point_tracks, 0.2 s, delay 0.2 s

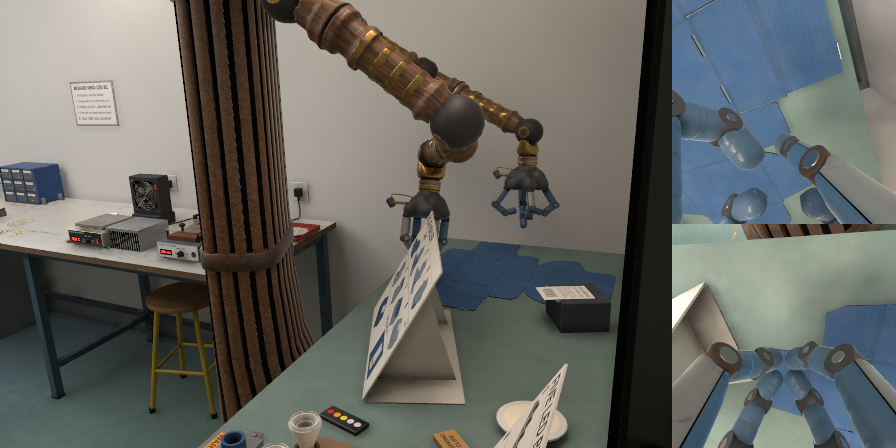R 235 90 1582, -10 99 -1, 95 10 29, 12, tips 0 -16 179, 16 0 179, 0 15 179, -16 0 179. L 590 -4 1825, 1 98 20, 9 -20 98, 15, tips 0 0 179, 34 0 132, 0 -35 132, -34 0 132. Base. Camera 629, -5 -96 -27
0: (425.8, 212.4, 1.583)
1: (416.1, 255.8, 1.578)
2: (426.6, 256.7, 1.587)
3: (0.000, -0.016, 0.179)
4: (0.016, 0.000, 0.179)
5: (0.000, 0.015, 0.179)
6: (-0.016, 0.000, 0.179)
10: (525.1, 183.8, 1.802)
11: (521.6, 220.6, 1.842)
12: (524.1, 222.8, 1.808)
13: (0.000, 0.000, 0.179)
14: (0.034, 0.000, 0.132)
15: (0.000, -0.035, 0.132)
16: (-0.034, 0.000, 0.132)
base: (0.000, 0.000, 0.000)

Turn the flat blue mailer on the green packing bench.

0: (426.2, 234.6, 1.601)
1: (416.7, 277.6, 1.596)
2: (427.3, 278.4, 1.605)
3: (0.000, -0.016, 0.178)
4: (0.015, 0.000, 0.179)
5: (0.000, 0.015, 0.178)
6: (-0.015, 0.000, 0.179)
10: (524.2, 198.9, 1.816)
11: (522.6, 235.2, 1.855)
12: (521.6, 237.6, 1.823)
14: (0.034, 0.000, 0.133)
15: (0.000, -0.035, 0.133)
16: (-0.034, 0.000, 0.133)
